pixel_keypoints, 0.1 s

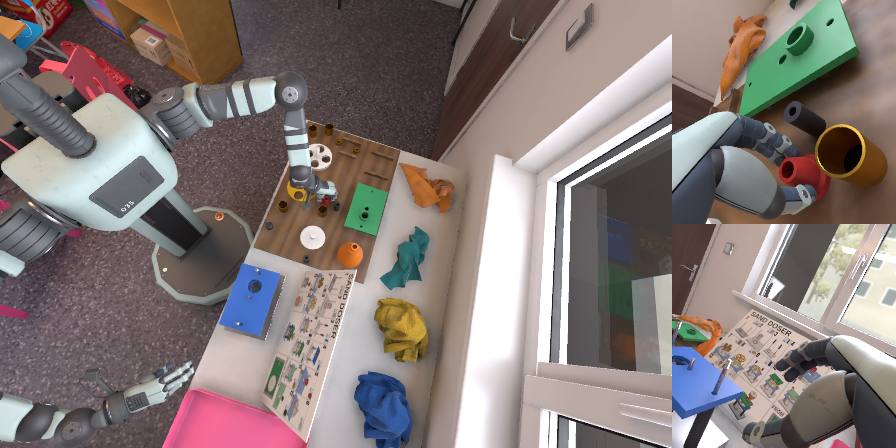R -385 349 743, 35 -22 91, 90 -18 -39, 54, tips 13 7 105, 20 74 106, 5 73 105, -8 34 55. L -38 -96 1162, -10 35 93, -96 20 -17, 24, tips 13 -19 105, 20 -57 106, 5 -54 106, -8 -34 56. Base. Camera 1829, 10 -35 -93

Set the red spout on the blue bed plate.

R296766500334711498353710502t500500500i500499500m500500500r500500500 L491439500486462502493461499t501485496i499507498m500503497r500500497 B500500500
